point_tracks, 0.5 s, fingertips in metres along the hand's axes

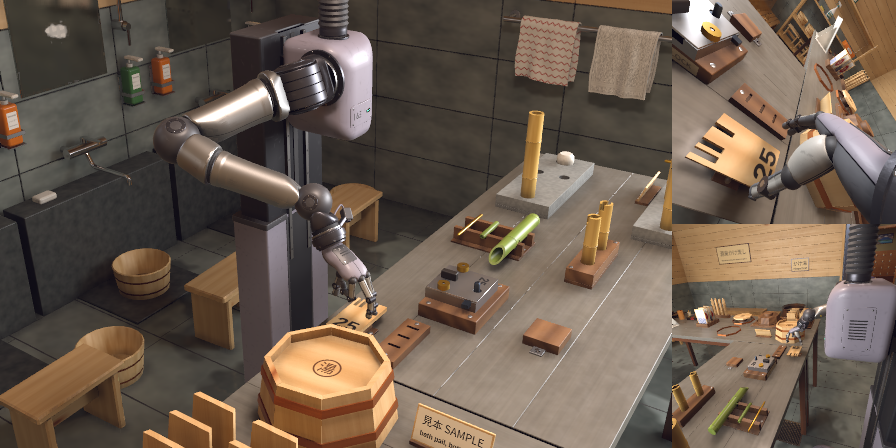R 32 145 1506, -1 89 46, 68 34 -65, 81, tips 12 -8 104, 20 88 104, 6 88 105, -9 34 55. Base. Camera 874, 0 -90 -44
0: (353.3, 244.2, 1.451)
1: (334.1, 289.6, 1.539)
2: (371.2, 311.3, 1.474)
3 thumb: (0.012, -0.008, 0.104)
4 index: (0.020, 0.088, 0.104)
5 middle: (0.006, 0.088, 0.105)
6 ring: (-0.009, 0.034, 0.055)
base: (0.000, 0.000, 0.000)

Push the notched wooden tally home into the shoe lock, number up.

0: (344.7, 251.8, 1.450)
1: (322.7, 300.4, 1.528)
2: (367.3, 316.5, 1.477)
3 thumb: (0.012, -0.009, 0.103)
6 ring: (-0.009, 0.034, 0.056)
